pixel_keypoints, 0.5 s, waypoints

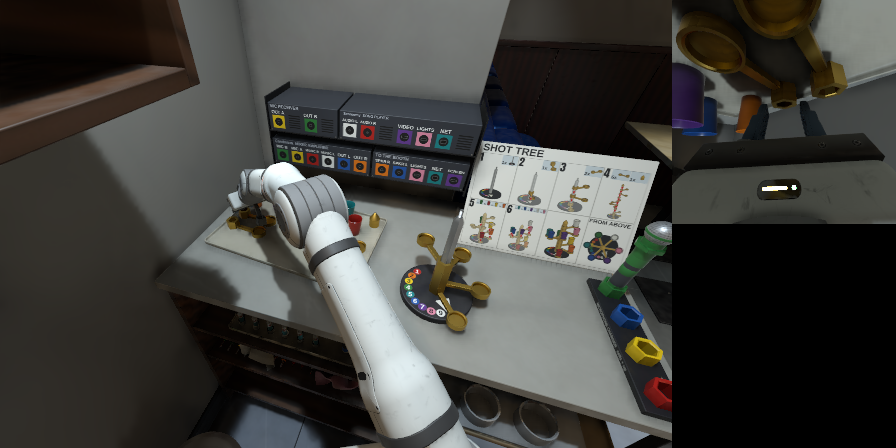R -300 -57 983, -41 22 89, -80 38 -46, 44. Base. Head -6 39. Camera 621, 0 -77 -63

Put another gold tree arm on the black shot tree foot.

R414461511418472510399483510 B500500500
